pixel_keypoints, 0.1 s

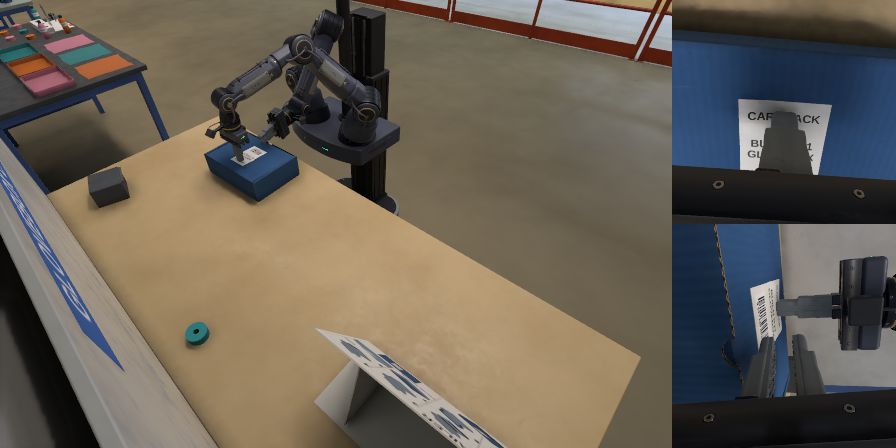R -280 -328 1444, -58 69 -43, -15 -61 -77, 14. L -352 -243 1388, 5 71 70, -74 -44 51, 0. Base. Camera 1675, -6 -71 -70

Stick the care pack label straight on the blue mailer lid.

R441338504423371508419360508 L396358501402399501405402501 B500500500
